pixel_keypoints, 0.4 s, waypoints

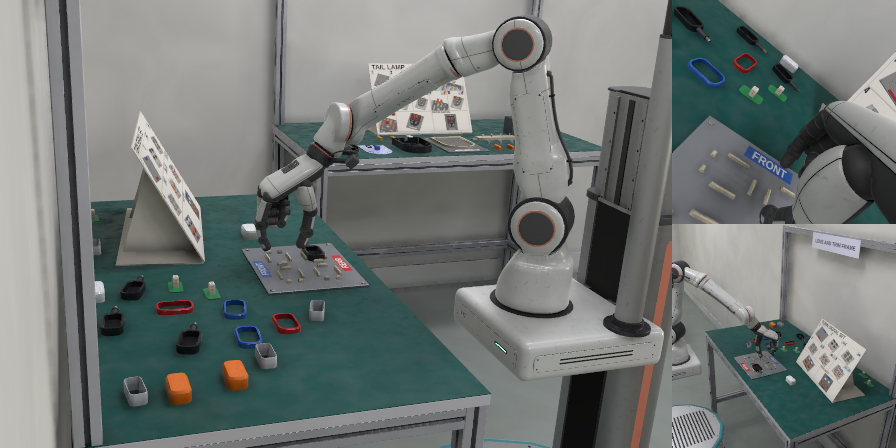R -115 39 1785, -5 94 33, -96 5 -28, 34, tips 21 28 176, 21 105 178, 9 62 105, -14 58 93, -30 56 83. Base. Camera 1459, 4 -95 -31

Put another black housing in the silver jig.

R395466437409548439380550438t500500500i500500500m500500500r500500501l500499501 B500500500
